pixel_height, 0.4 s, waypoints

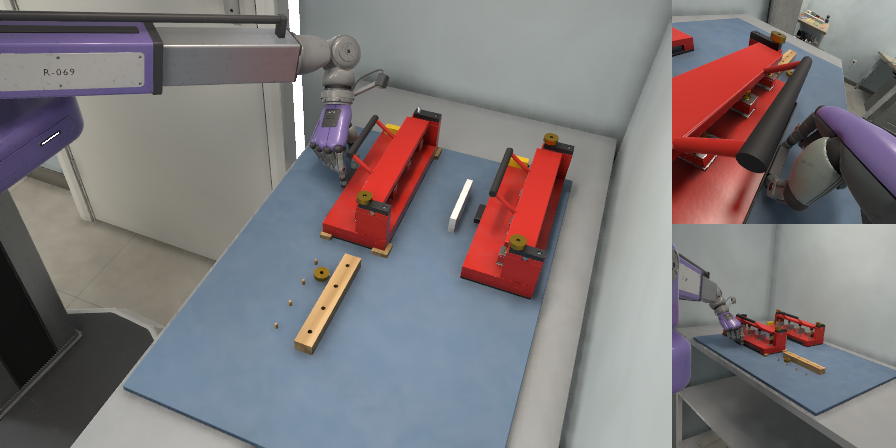R 28 788 966, 27 96 -12, -41 0 -91, 15, tips 15 24 122, 15 77 123, 7 32 71, -8 28 65, -17 30 57. Base. Camera 820, 0 69 72, 100 0 0

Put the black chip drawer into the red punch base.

R353173032500500500485t502522493i503477496m500500500r500500499l500500501 B500500500
